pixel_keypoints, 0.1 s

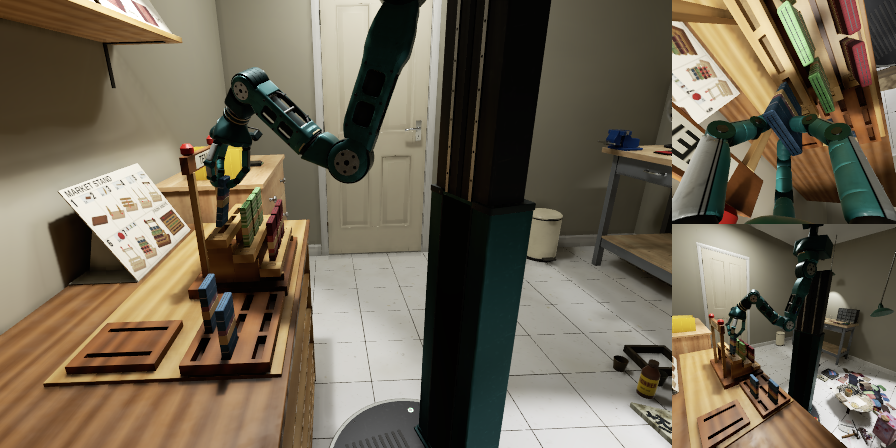R -276 -106 917, -26 93 27, 51 37 -78, 24, tips 0 -22 152, 14 8 152, -19 11 152. Base. Camera 472, -3 -95 -32

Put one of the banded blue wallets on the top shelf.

R395363499386434494388438506t500504499i489493494m506496498 B500500500
